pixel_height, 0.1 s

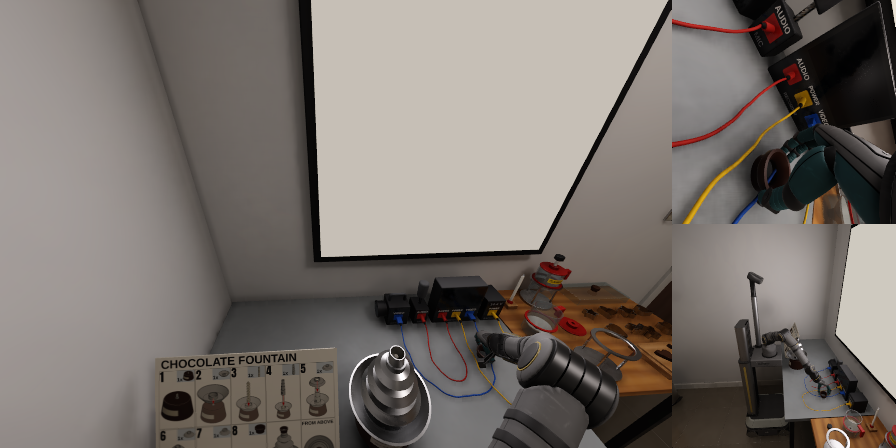R 517 756 474, 32 95 0, 0 0 100, 47, tips 13 9 105, 18 69 106, 3 69 105. Base. Camera 783, 0 47 88, 100 0 0

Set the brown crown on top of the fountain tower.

R486348041500500500485t501520497i500487498m500493499 B500500500
